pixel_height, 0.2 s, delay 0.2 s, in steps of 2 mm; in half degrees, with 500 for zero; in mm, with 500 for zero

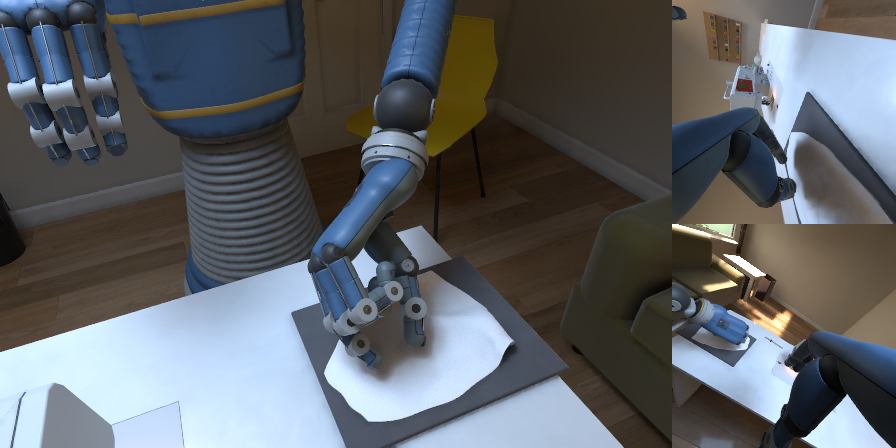R -313 223 565, 0 100 0, 36 0 -93, 154, tips 26 -17 196, 37 167 199, 7 168 200, -22 168 194. L 38 474 380, 34 68 -65, 88 1 47, 18, tips 26 -44 198, 28 -106 200, 11 -70 120, -18 -65 106. Camera 1285, -4 60 80, 100 7 0

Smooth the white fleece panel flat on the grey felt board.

R104110531500500500500 L390343401499499500499t500500500i500500500m500500499r500500500
